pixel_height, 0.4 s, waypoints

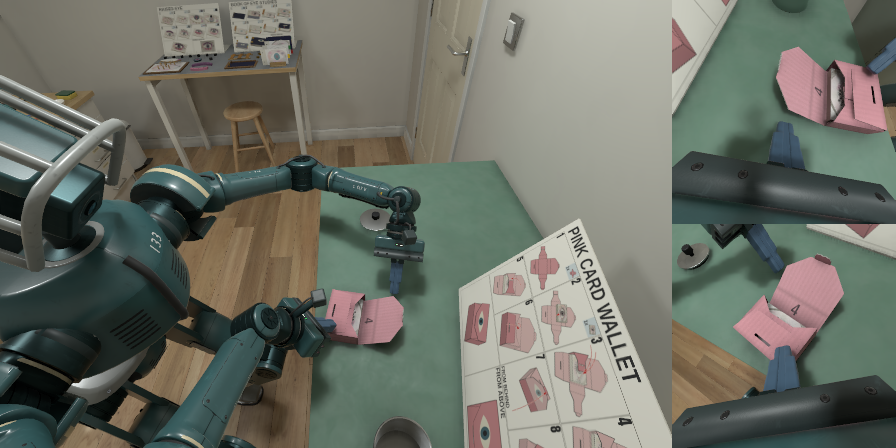R -51 632 337, 51 76 40, 62 0 -79, 0. L 102 651 438, -14 76 -63, -98 1 22, 0. Base. Camera 680, -4 70 71, 100 6 0

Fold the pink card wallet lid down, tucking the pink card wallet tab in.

R328326042499500501500 L394288026501500501501 B500500500
